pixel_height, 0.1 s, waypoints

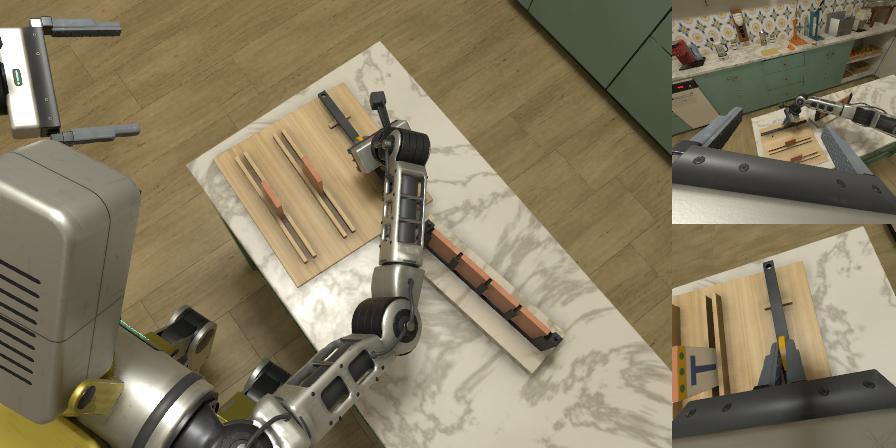R 47 1065 510, -31 84 45, 83 1 56, 7. L -259 613 377, 87 40 30, 19 29 -94, 110. Base. Camera 1117, -1 95 31, 100 1 0

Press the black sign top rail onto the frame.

R364121142501499500493 L118079504
